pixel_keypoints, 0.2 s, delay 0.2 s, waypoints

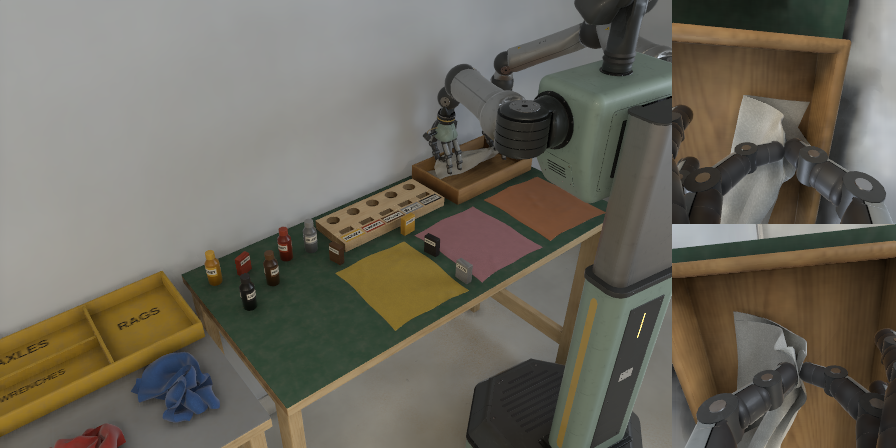R 552 -281 2107, 2 80 60, 57 49 -66, 0, tips 0 1 143, 23 78 145, 0 19 144, -23 78 145. L 361 -232 2079, -3 76 65, -57 -54 62, 0, tips 0 9 144, 23 -78 145, 0 -7 141, -23 -78 145. Base. Camera 1083, -6 -82 -57

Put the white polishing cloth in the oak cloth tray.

R662340496656385495660387494t500527480i500500500m500460476 L611366494606408494609412494t500471481i500500500m500533479r500500500 B500499499
